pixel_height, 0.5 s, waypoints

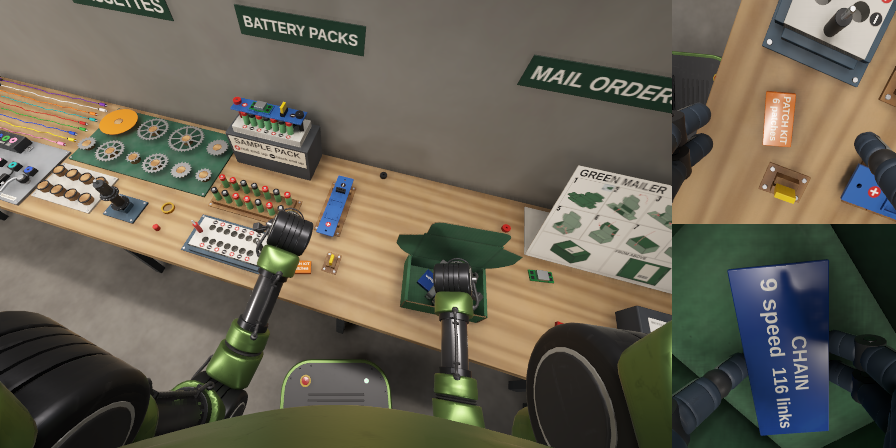R 308 858 271, 0 100 0, -71 0 -71, 50, tips 0 -31 145, 12 36 146, -12 36 147. L -132 737 346, -19 98 0, 0 0 100, 99, tips 0 59 146, 12 -57 147, -12 -57 147. Base. Head 0 60. Camera 878, 0 87 50, 100 0 0

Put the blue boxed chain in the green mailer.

R439288018500500500509t500495500i500505500m500505500 L287247141500500500501t500499500i500500500m500500500 B500500500
